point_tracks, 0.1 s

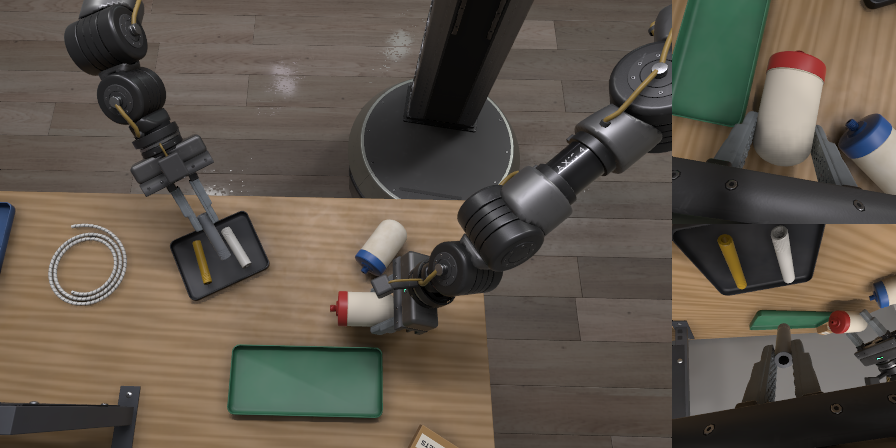R -207 -8 817, 41 85 32, 86 -48 18, 17. L 71 140 849, -48 40 78, 3 -88 47, 54. Camera 903, 0 -33 -94
0: (163.3, 149.3, 0.778)
1: (192.3, 223.7, 0.813)
2: (213.5, 212.4, 0.820)
10: (423.4, 286.7, 0.755)
11: (378.2, 287.4, 0.866)
12: (378.6, 331.2, 0.832)

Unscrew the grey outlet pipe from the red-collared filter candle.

0: (169.4, 162.9, 0.801)
1: (198.1, 232.1, 0.845)
2: (209.5, 226.8, 0.849)
10: (420.7, 288.2, 0.776)
11: (376.9, 292.3, 0.885)
12: (377.5, 329.5, 0.854)
